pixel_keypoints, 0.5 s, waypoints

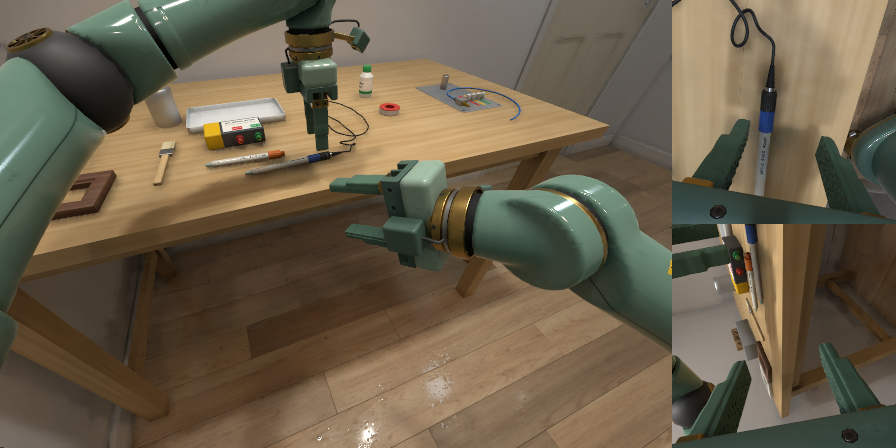R 17 -19 353, -75 -12 65, 30 81 50, 60. L -34 -159 481, 2 73 68, 29 65 -71, 58. Camera 274, 0 -73 -68

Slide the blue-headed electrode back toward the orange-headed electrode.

R604491500503436501520513499 L473185396487337410475312420
